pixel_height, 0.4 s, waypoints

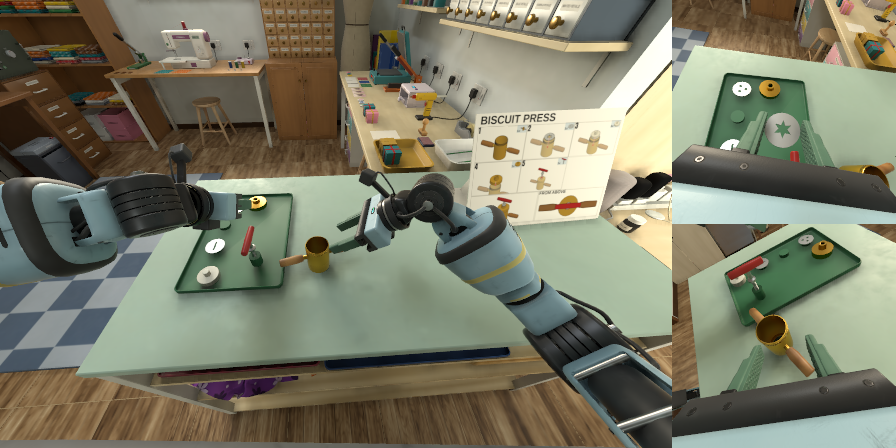R 8 376 329, -73 66 16, 24 4 97, 59. L -227 327 384, 9 63 77, 99 0 -11, 46. Base. Camera 471, 0 71 70, 100 0 0

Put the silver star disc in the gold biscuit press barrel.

R352235081502466514494 L272219161500515500492
